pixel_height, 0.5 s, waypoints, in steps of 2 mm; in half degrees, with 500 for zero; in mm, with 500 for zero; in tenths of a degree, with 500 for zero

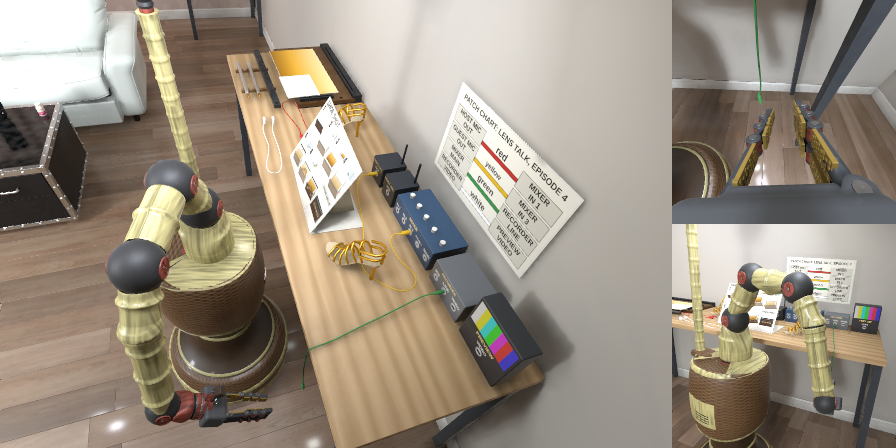R -120 1185 317, 83 54 17, 28 -13 -95, 31. Base. Camera 1854, 6 75 66, 100 -8 0

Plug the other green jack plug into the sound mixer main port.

R261406305518506498500 B500500500
